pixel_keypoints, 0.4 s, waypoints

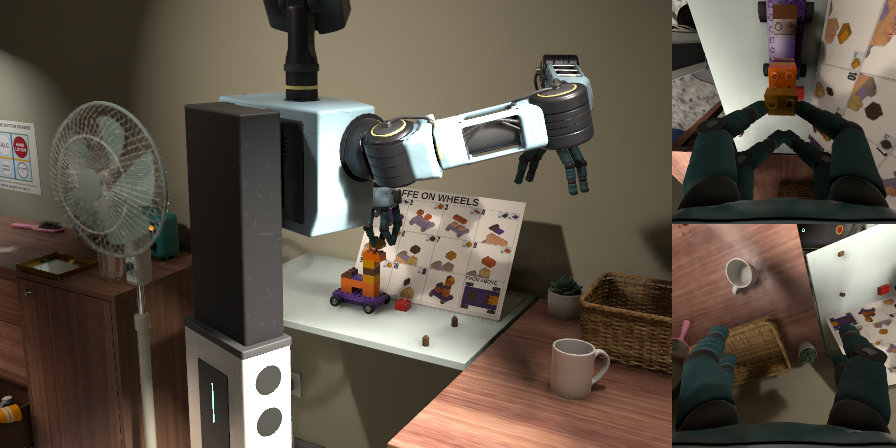R 436 -86 1600, 0 97 26, -64 -20 75, 112, tips 19 -66 131, 19 66 131, -19 66 131, -19 -66 131. L 120 38 1928, 7 98 18, 52 -19 83, 25, tips 19 17 130, 19 -23 131, -19 -5 130, -19 5 130. Base. Camera 721, 0 -97 -26

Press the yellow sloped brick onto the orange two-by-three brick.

R716348500740444500686428500 L545453500550523498544527504t500476489i500540478m500533474r500467474 B500500500
